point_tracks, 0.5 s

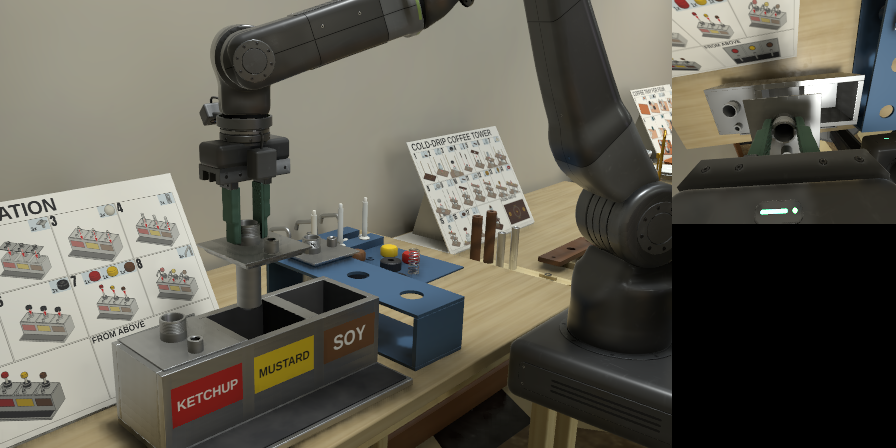R -116 9 941, -1 96 28, 73 -18 66, 32. Base. Camera 503, 1 -96 -28
0: (244.0, 139.0, 0.908)
1: (229.8, 233.8, 0.923)
2: (262.0, 226.3, 0.958)
base: (0.000, 0.000, 0.000)

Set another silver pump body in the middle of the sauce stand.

0: (245.3, 194.9, 0.928)
1: (241.3, 283.8, 0.954)
2: (253.4, 280.3, 0.968)
